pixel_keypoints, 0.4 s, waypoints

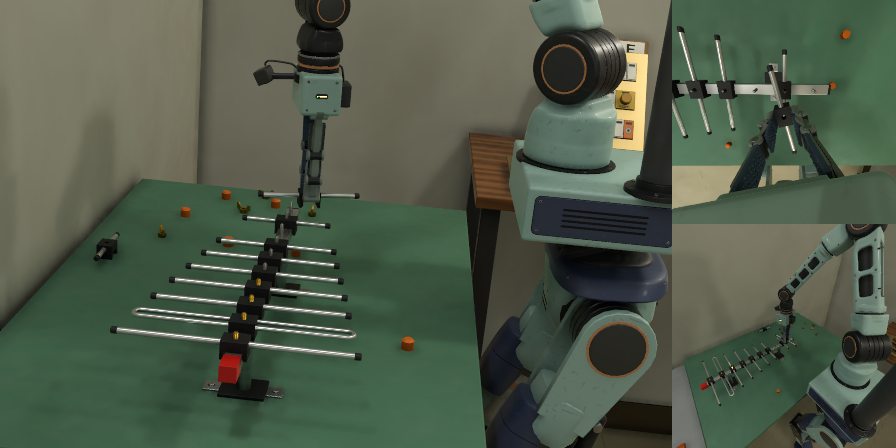R -41 -61 1642, -7 94 34, -18 -35 92, 25. Base. Camera 658, 8 -94 -33

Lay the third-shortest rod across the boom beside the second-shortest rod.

R453338469447456476450450463 B500500500
